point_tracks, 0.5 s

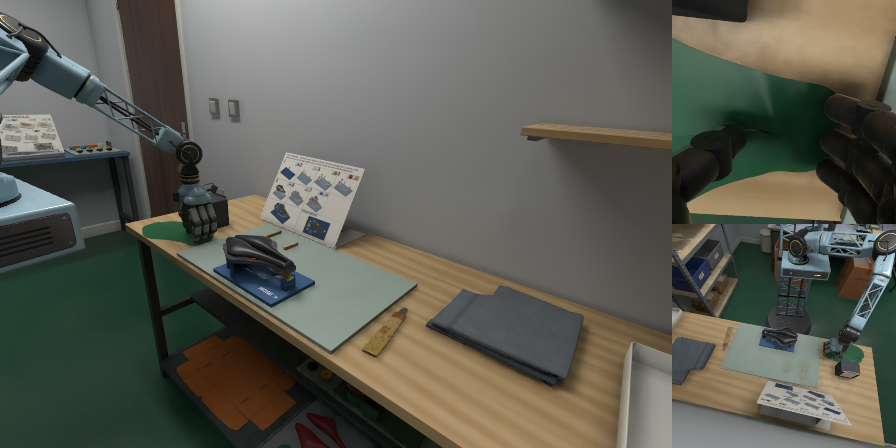R -498 25 1227, -3 94 34, 79 23 -56, 60, tips 0 -43 176, 30 40 178, 0 41 178, -30 41 178. Base. Camera 514, 4 -93 -36
0: (191.4, 197.3, 1.186)
1: (188.7, 227.2, 1.249)
2: (201.4, 232.7, 1.204)
3: (0.000, -0.043, 0.176)
4: (0.030, 0.040, 0.178)
5: (0.000, 0.041, 0.178)
6: (-0.030, 0.041, 0.178)
base: (0.000, 0.000, 0.000)

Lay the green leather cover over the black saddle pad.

0: (191.4, 200.8, 1.191)
1: (189.0, 230.5, 1.254)
2: (201.3, 235.9, 1.210)
3: (0.000, -0.041, 0.176)
4: (0.030, 0.038, 0.178)
5: (0.000, 0.039, 0.178)
6: (-0.030, 0.039, 0.178)
